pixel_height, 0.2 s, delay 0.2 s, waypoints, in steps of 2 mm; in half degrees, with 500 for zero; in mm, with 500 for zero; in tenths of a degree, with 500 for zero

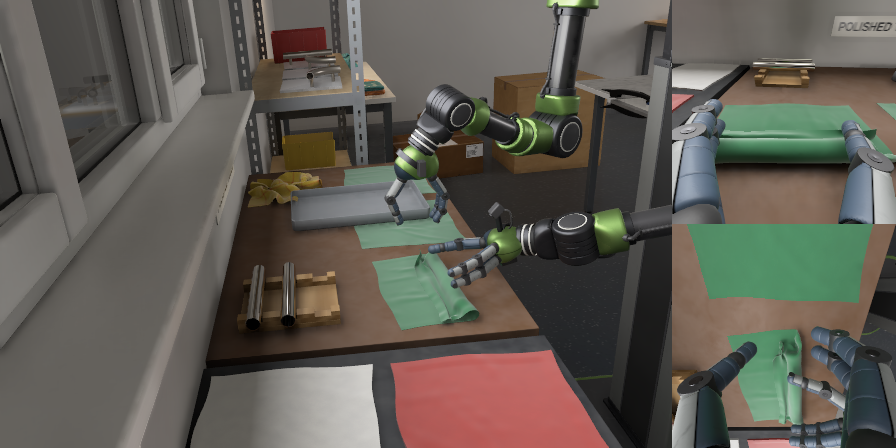R 138 483 1153, 0 100 0, 99 0 15, 60, tips 0 -39 145, 12 38 147, -12 38 147. L 171 516 998, -97 20 -13, -11 9 99, 126, tips 0 75 145, 12 -74 147, -12 -74 146. Base. Camera 1370, -3 39 92, 100 7 0

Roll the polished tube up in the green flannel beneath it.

R416215443499499500499t500500500i500500500m500500500 L445265423500500499500t500500500i500500500m500500501 B500500500
